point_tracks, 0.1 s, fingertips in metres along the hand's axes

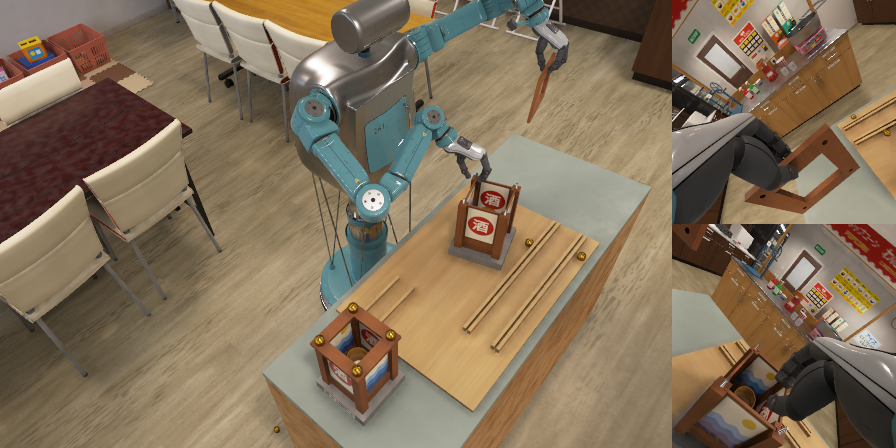R 401 -141 1470, 27 72 63, 84 14 -53, 22, tips 15 28 124, 21 65 125, 4 65 125. L 622 -459 1496, 9 68 72, -85 -33 42, 4, tips 14 -36 124, 21 -55 125, 4 -55 125. Base. Camera 2101, -10 -68 -73
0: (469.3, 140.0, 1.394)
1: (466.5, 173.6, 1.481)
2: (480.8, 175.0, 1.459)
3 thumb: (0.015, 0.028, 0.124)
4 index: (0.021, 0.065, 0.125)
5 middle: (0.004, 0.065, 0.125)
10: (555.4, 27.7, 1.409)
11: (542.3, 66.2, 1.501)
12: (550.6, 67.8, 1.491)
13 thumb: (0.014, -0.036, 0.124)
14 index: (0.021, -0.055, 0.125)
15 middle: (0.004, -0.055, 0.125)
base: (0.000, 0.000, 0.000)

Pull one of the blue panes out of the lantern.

0: (472.3, 146.5, 1.394)
1: (463.3, 178.0, 1.488)
2: (477.7, 181.1, 1.470)
5 middle: (0.004, 0.066, 0.125)
10: (555.4, 27.6, 1.408)
11: (543.0, 66.2, 1.499)
12: (549.9, 67.5, 1.491)
13 thumb: (0.019, -0.061, 0.113)
14 index: (0.020, -0.039, 0.118)
15 middle: (0.004, -0.046, 0.121)
